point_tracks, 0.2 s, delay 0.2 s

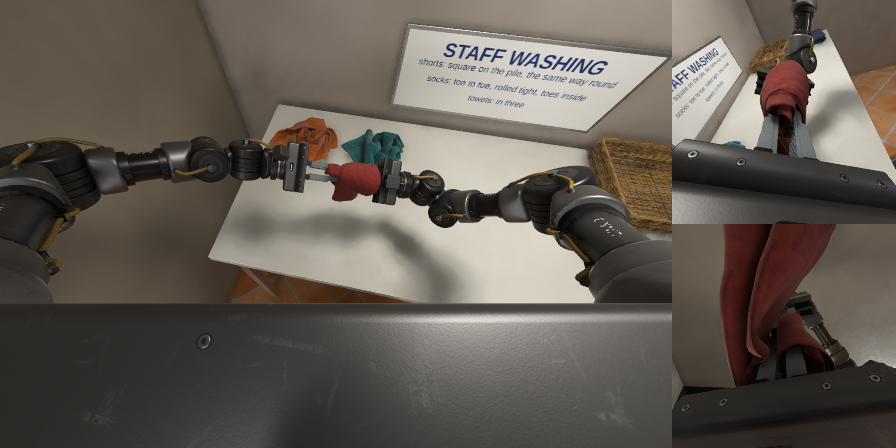R 36 -117 636, -97 -11 -23, -14 98 11, 7. L -2 -121 628, 97 11 23, -14 98 11, 13. Base. Head 0 63. Camera 817, 0 -45 -89
0: (394.1, 182.7, 0.663)
1: (350.3, 170.2, 0.634)
2: (348.8, 181.1, 0.637)
10: (284.3, 165.5, 0.600)
11: (333.3, 180.1, 0.630)
12: (335.1, 166.4, 0.626)
base: (0.000, 0.000, 0.000)
head: (0.000, 1.099)

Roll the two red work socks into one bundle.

0: (394.1, 182.7, 0.663)
1: (350.3, 170.2, 0.634)
2: (348.7, 181.1, 0.637)
10: (266.4, 162.9, 0.592)
11: (316.9, 177.9, 0.621)
12: (318.7, 163.9, 0.617)
head: (-0.002, 1.098)
